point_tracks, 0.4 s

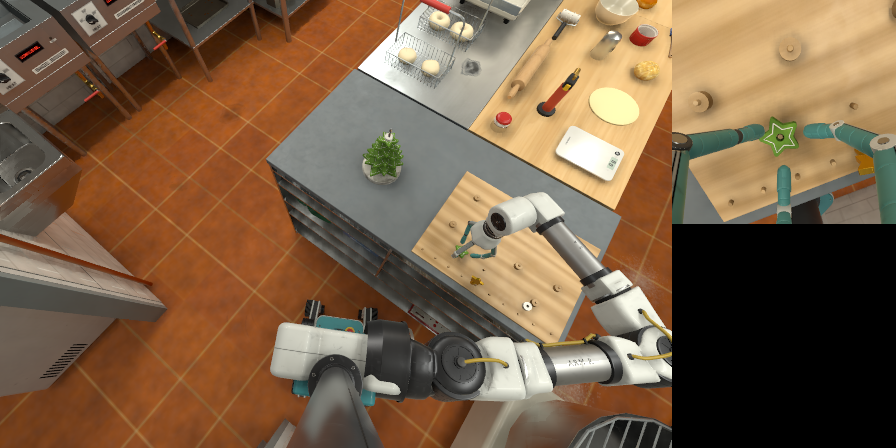R 426 88 1009, 1 36 93, -2 93 -36, 48, tips 0 -30 200, 26 15 200, -26 15 200. Base. Camera 1025, -1 -36 -93
0: (479.0, 238.0, 0.897)
1: (461.9, 239.8, 1.021)
2: (464.6, 259.4, 0.997)
3: (0.000, -0.030, 0.200)
4: (0.026, 0.015, 0.200)
5: (-0.026, 0.015, 0.200)
base: (0.000, 0.000, 0.000)

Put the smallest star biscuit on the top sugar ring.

0: (476.1, 239.9, 0.917)
1: (459.7, 241.7, 1.041)
2: (462.2, 260.9, 1.016)
5: (-0.027, 0.015, 0.200)
